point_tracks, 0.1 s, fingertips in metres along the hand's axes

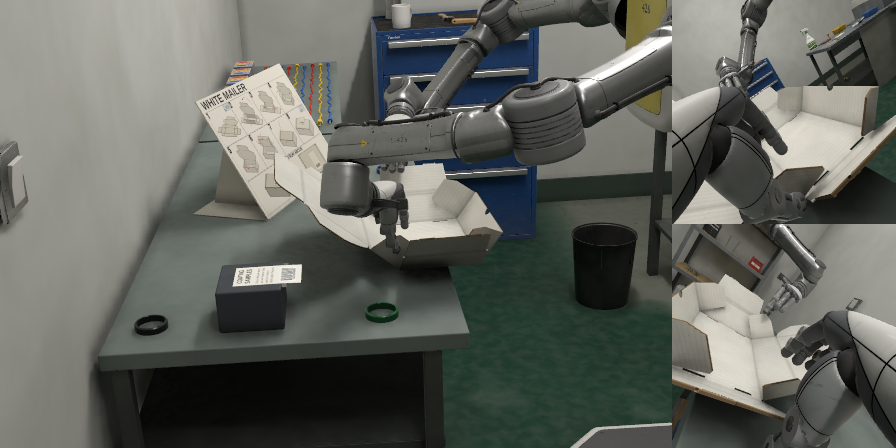R 142 -113 2006, -5 99 -16, -21 -16 -96, 97, tips 9 -5 133, 25 107 136, 7 107 135, -11 108 131. L 117 17 1664, 30 72 62, -25 69 -68, 29, tips 13 -18 134, 16 -79 135, 7 -47 80, -11 -44 71. Base. Camera 1580, -6 -93 -35
0: (402.1, 118.1, 2.024)
1: (403.6, 176.9, 2.062)
2: (395.9, 165.2, 1.949)
3 thumb: (0.009, -0.005, 0.133)
4 index: (0.025, 0.107, 0.136)
5 middle: (0.007, 0.107, 0.135)
6 ring: (-0.011, 0.108, 0.131)
10: (382.0, 182.9, 1.589)
11: (397.0, 242.0, 1.647)
12: (402.5, 223.2, 1.680)
13 thumb: (0.013, -0.018, 0.134)
14 index: (0.016, -0.079, 0.135)
15 middle: (0.007, -0.047, 0.080)
16 ring: (-0.011, -0.044, 0.071)
base: (0.000, 0.000, 0.000)

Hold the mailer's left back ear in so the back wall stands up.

0: (402.2, 118.1, 2.024)
1: (403.7, 176.9, 2.061)
2: (396.0, 165.2, 1.949)
3 thumb: (0.010, -0.005, 0.133)
4 index: (0.025, 0.108, 0.135)
5 middle: (0.007, 0.108, 0.136)
10: (384.4, 189.5, 1.598)
11: (399.4, 247.2, 1.658)
12: (404.3, 230.2, 1.688)
13 thumb: (0.014, -0.021, 0.134)
14 index: (0.016, -0.075, 0.135)
